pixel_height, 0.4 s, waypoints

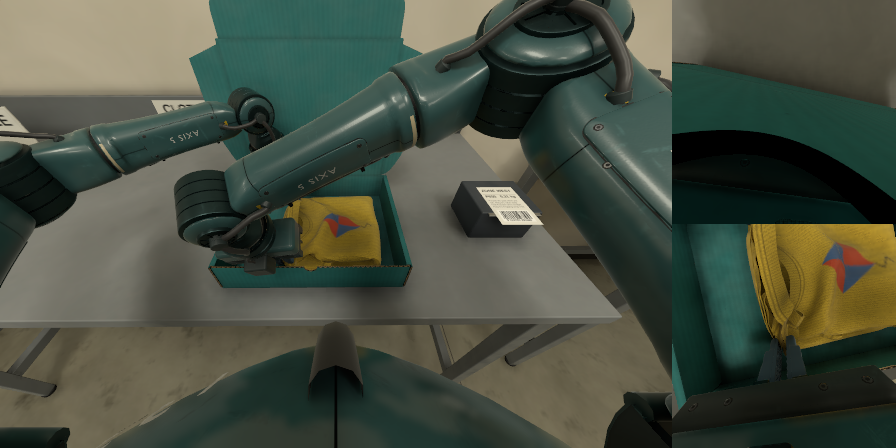R -95 344 256, 14 91 39, 99 -15 1, 9. L -100 344 434, 20 97 13, 98 -20 1, 6. Base. Head 0 45. Camera 379, 0 71 71, 100 0 0

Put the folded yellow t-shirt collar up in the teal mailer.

R282259027500500503513 L292199026500500507530 B500500500
